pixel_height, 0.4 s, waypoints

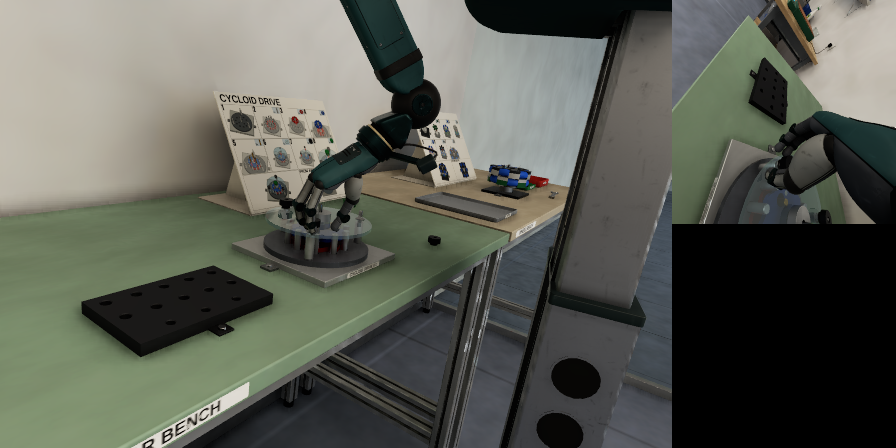R 5 207 725, -11 97 24, -91 0 -43, 28, tips 18 28 124, 24 69 125, 7 72 126. Base. Camera 297, 3 27 96, 99 -12 0

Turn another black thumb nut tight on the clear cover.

R307216089500513500501t497498500i500500500m499496498
